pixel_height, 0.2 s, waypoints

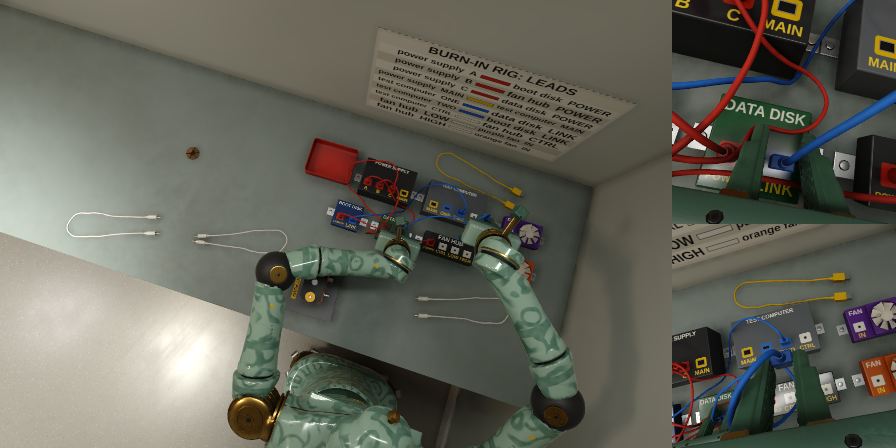R 353 997 196, 20 82 53, 94 0 -35, 16. L 190 1230 216, 18 81 56, 95 0 -31, 26. Base. Camera 1272, 1 98 19, 100 -1 0

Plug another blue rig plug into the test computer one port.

R484220275500500500484 L398229039500500500501 B500500500
